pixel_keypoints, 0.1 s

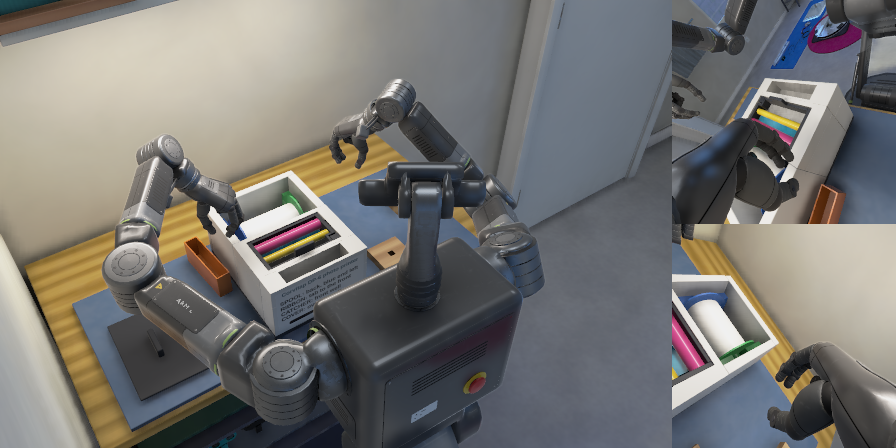R 32 -150 1549, 1 71 70, -84 -38 40, 32, tips 15 23 124, 24 71 126, 7 70 126, -10 40 66, -22 39 60. L -253 12 1446, -4 70 71, -100 -1 -4, 20, tips 15 -29 124, 24 -64 126, 6 -64 125, -10 -40 66, -21 -39 60. Base. Camera 1222, -1 -73 -68

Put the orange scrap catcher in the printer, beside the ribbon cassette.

R513340500523409499502397501t500500500i500500500m500500500r500500500l500500500 L365446510362508508382503511t500500500i500500500m500500500r500500500l500500500 B500500500
